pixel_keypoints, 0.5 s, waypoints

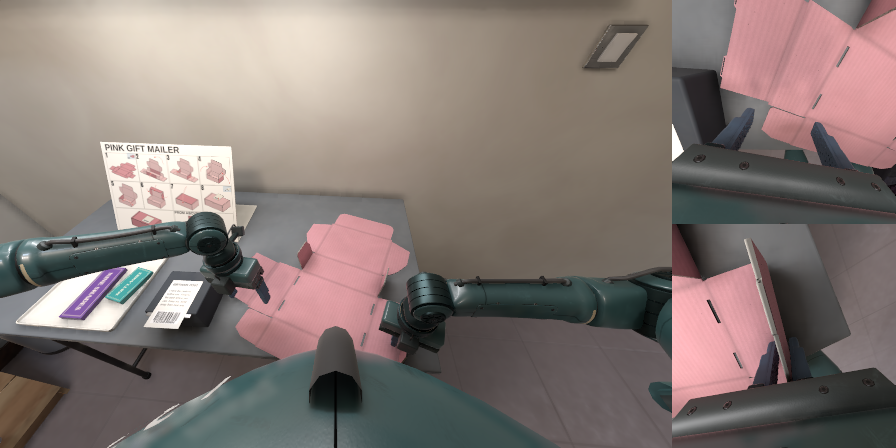R 144 265 499, -1 71 70, 92 28 -27, 16. L -209 169 536, 9 73 67, 97 8 -21, 80. Base. Head 0 44. Camera 565, 0 -72 -69

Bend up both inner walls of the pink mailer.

R576642501558672496567678504 L392558501431608501394599500 B499500500 E502500
